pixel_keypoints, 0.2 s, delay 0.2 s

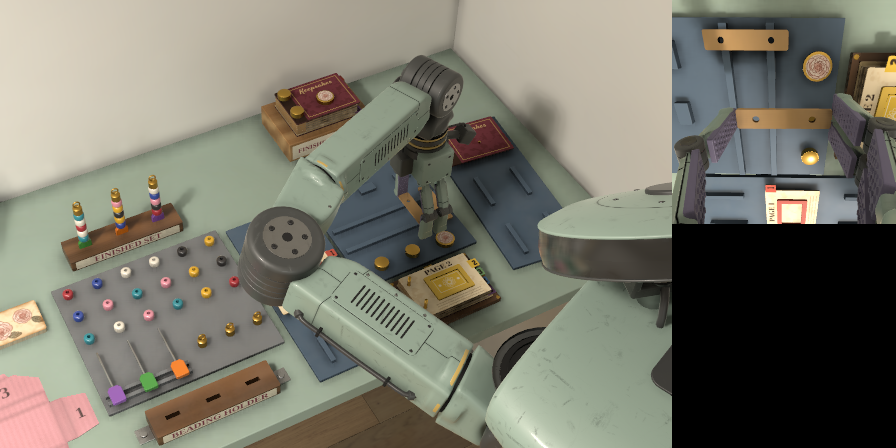R 124 -26 1724, -2 67 75, 47 66 -58, 81. Base. Camera 1328, 2 -67 -74

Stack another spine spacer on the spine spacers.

R587457463565508464598572464 B500500500
